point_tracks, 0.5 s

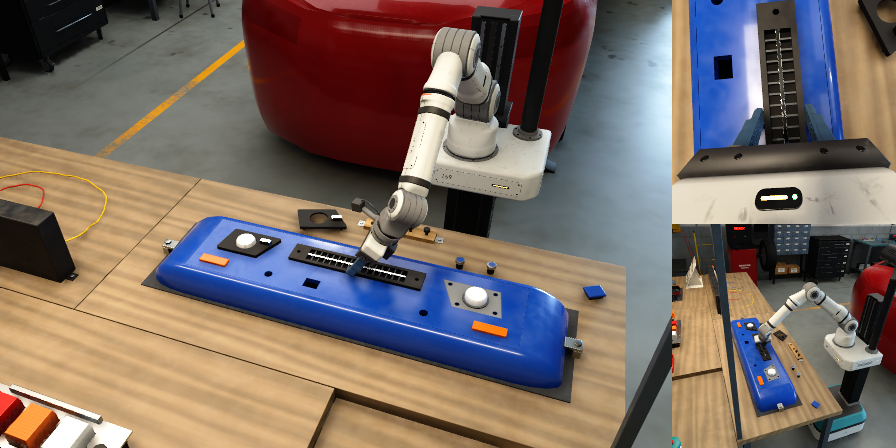R 49 92 1445, -46 56 69, 36 -59 73, 55. Base. Camera 1060, -2 -79 -62
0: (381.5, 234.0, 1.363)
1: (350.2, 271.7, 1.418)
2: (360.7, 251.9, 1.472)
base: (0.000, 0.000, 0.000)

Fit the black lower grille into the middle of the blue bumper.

0: (381.7, 231.4, 1.360)
1: (349.6, 271.0, 1.410)
2: (361.8, 248.4, 1.473)
